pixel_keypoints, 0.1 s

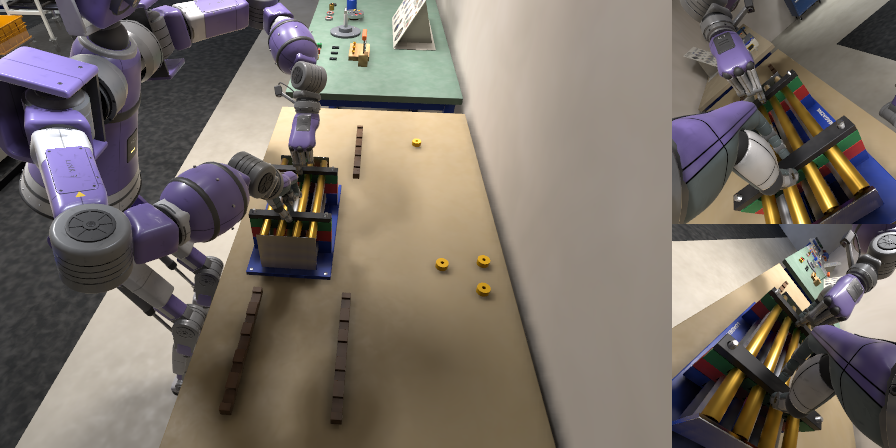R -106 -27 988, 27 69 67, 10 -71 70, 6, tips 16 32 124, 17 61 125, 7 45 63, -10 43 55. L -89 -147 1118, 3 73 68, 13 -68 72, 7, tips 17 -31 124, 16 -60 125, 7 -45 63, -10 -43 55. Base. Camera 784, 0 -73 -68

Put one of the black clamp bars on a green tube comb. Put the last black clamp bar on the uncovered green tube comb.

R434422501452486503454477498t501508498i501492498m500500501r500500500 L461354501466412498464418503t500492498i501508498m500500501r500500500
